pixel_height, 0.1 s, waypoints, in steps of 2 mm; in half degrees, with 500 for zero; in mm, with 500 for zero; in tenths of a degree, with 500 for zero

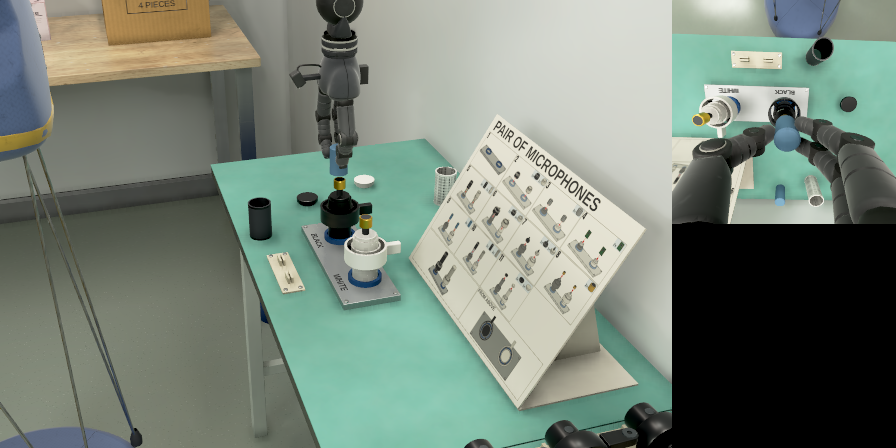R 3 587 1339, -1 100 0, -25 0 97, 23, tips 0 -22 177, 15 23 178, -15 24 179. Base. Camera 1576, 0 48 88, 100 0 0

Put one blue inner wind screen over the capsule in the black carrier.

R338157488501500499486t500504499i500497499m500495499
